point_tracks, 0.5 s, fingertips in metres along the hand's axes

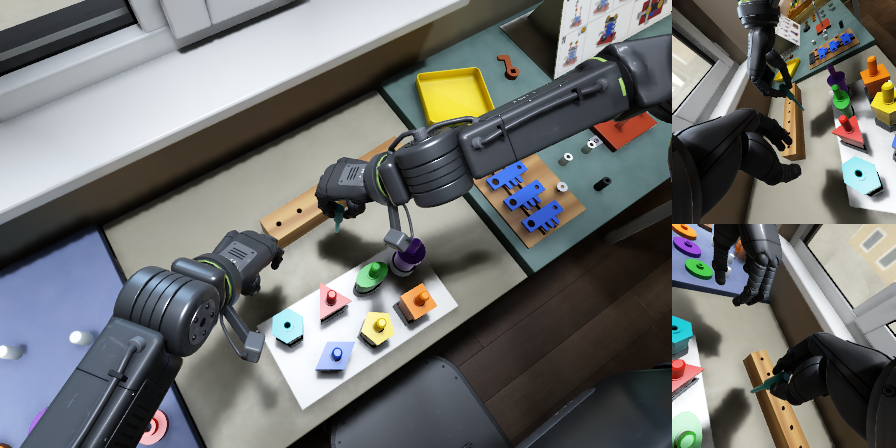R 4 -20 619, -4 37 93, -93 -36 10, 9, tips 12 27 104, 20 48 105, 5 49 105, -8 35 50, -18 34 45. L -101 69 572, -3 37 93, -46 82 -34, 26, tips 13 -20 105, 20 -59 106, 6 -59 105, -9 -34 55, -19 -34 49. Base. Camera 1535, 5 -37 -93
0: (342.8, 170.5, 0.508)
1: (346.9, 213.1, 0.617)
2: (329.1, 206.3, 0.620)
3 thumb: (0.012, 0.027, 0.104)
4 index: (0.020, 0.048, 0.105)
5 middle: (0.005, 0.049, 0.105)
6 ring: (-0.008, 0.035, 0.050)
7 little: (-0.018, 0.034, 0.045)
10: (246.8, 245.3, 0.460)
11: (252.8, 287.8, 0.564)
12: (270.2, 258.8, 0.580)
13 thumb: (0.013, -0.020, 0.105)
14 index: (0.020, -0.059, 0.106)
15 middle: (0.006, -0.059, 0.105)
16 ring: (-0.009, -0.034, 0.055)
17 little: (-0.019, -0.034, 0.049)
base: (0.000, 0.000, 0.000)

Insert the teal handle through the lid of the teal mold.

0: (297.8, 254.3, 0.460)
1: (308.6, 281.0, 0.572)
2: (294.1, 281.0, 0.571)
3 thumb: (0.013, 0.035, 0.102)
4 index: (0.019, 0.044, 0.104)
5 middle: (0.005, 0.045, 0.104)
6 ring: (-0.008, 0.034, 0.050)
10: (161.0, 239.0, 0.453)
11: (181.5, 283.2, 0.556)
12: (201.1, 253.9, 0.573)
13 thumb: (0.012, -0.019, 0.105)
14 index: (0.019, -0.060, 0.106)
15 middle: (0.006, -0.060, 0.105)
17 little: (-0.018, -0.034, 0.048)
